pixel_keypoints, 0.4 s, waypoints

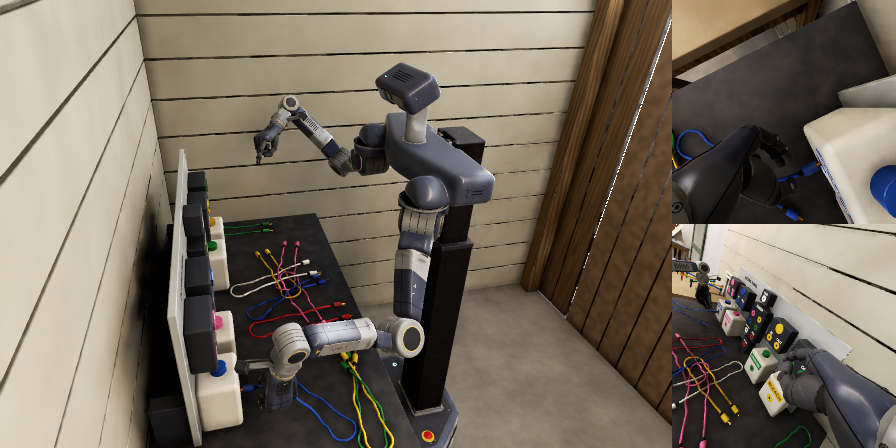R -248 -229 1725, -6 98 18, -59 11 -80, 0, tips 33 78 94, 29 110 121, 6 41 64, -10 38 59, -22 37 54. L -179 403 1154, -44 18 88, -17 -98 12, 20, tips 15 -29 125, 24 -65 125, 7 -65 125, -10 -40 66, -21 -39 60. Base. Camera 1014, 2 -86 -51

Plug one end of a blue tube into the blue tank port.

R433355500t500500501i500500500m500500500r500500500l500500500 L444750512424731508428751510t500498500i500502500m500502500r500499500l500499499 B500500500
